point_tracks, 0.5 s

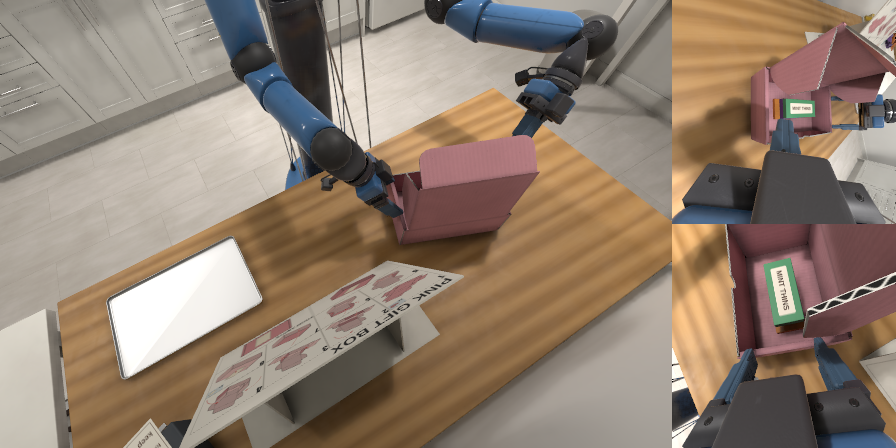R 129 -65 722, 62 31 72, 13 87 -48, 80. L 389 -172 673, -44 82 37, -87 -30 -39, 0. Base. Camera 692, -6 -48 -87
0: (361.8, 172.9, 0.635)
1: (385.7, 177.9, 0.746)
2: (395.1, 213.2, 0.697)
10: (552.7, 90.1, 0.629)
11: (511.0, 142.1, 0.669)
12: (516.9, 145.8, 0.677)
base: (0.000, 0.000, 0.000)

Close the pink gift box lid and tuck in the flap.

0: (363.0, 177.3, 0.648)
1: (384.9, 181.2, 0.761)
2: (394.2, 216.4, 0.714)
10: (527.3, 59.0, 0.601)
11: (481.2, 114.4, 0.663)
12: (499.1, 122.4, 0.659)
